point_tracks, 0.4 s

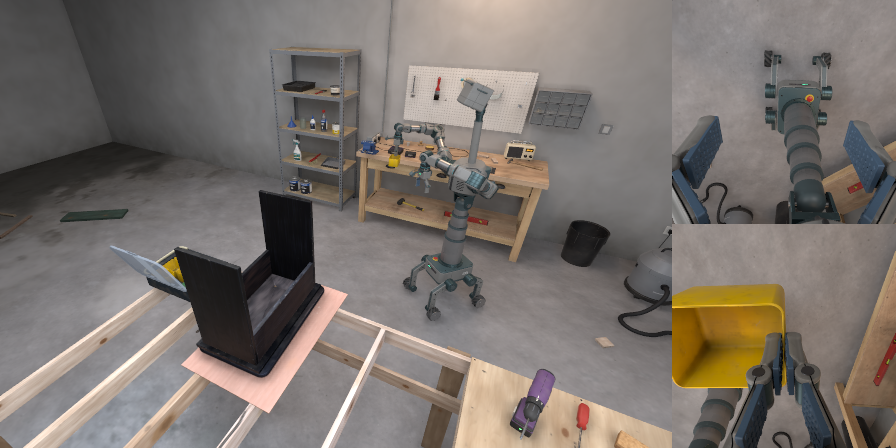R 499 -580 2758, -1 85 52, 34 -49 80, 2. L 548 -221 2123, 0 85 52, -32 -50 81, 96. Base. Camera 2076, 0 -85 -52
0: (396.7, 138.9, 2.695)
1: (394.8, 153.5, 2.749)
2: (395.4, 152.7, 2.767)
10: (423.4, 170.9, 2.061)
11: (416.1, 184.8, 2.170)
12: (425.8, 192.3, 2.077)
base: (0.000, 0.000, 0.000)

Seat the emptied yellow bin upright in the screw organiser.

0: (396.8, 138.8, 2.696)
1: (394.9, 153.5, 2.751)
2: (395.4, 152.7, 2.767)
10: (423.5, 170.8, 2.061)
11: (416.2, 184.7, 2.171)
12: (425.9, 192.2, 2.077)
base: (0.078, 0.001, 0.054)
